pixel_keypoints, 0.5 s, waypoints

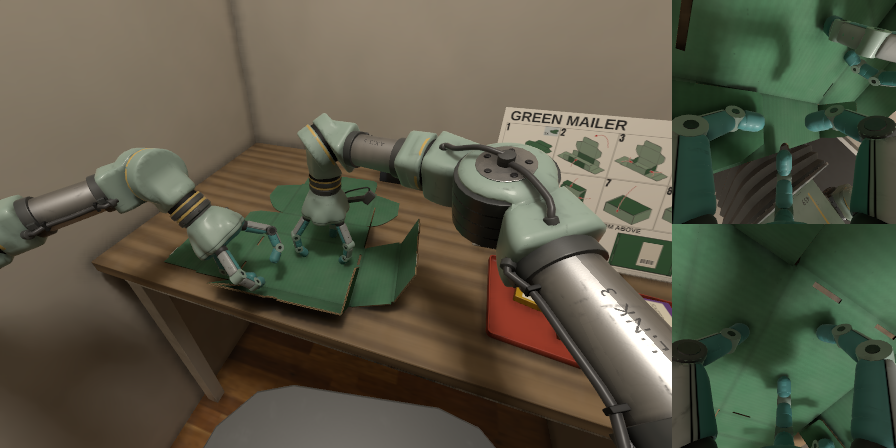R -20 50 625, 0 79 62, -26 60 -76, 82, tips 0 -50 147, 41 24 146, -42 24 146. L -128 92 510, 63 70 34, 59 -71 37, 47, tips 0 32 133, 27 -15 133, -27 -16 133. Base. Head 8 38. Camera 1246, 0 -78 -62

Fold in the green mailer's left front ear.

R489477517497518520483568512t500500501i506507502m497503501 L335448450407502457376549450t500499500i501498501m500500500 B500500500 E501500
